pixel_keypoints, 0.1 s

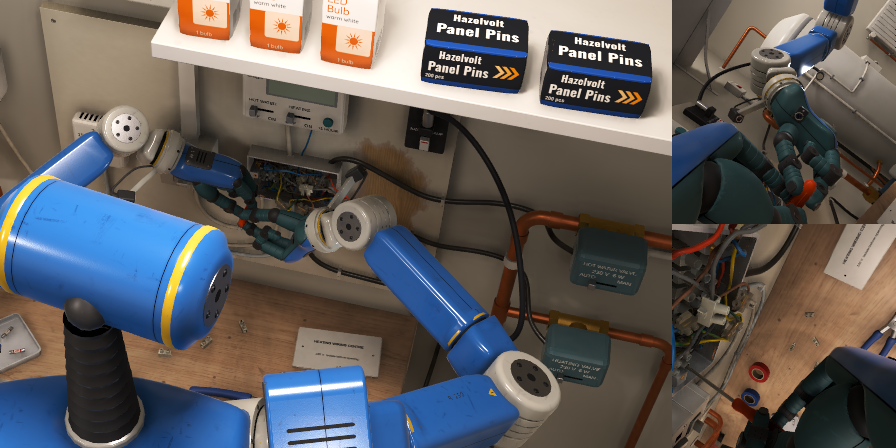R -136 -5 1697, -90 -34 26, -5 70 71, 0, tips 15 37 123, 16 56 125, 6 45 63. L -139 -21 1707, 41 58 70, -90 13 42, 0, tips 15 -38 124, 16 -56 125, 7 -44 65. Camera 1515, 6 -70 -71

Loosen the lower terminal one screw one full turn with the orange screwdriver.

R482531502412484502412498502t508529486i508466480 L370404501402479502416476501t505467483i507532481m500500498
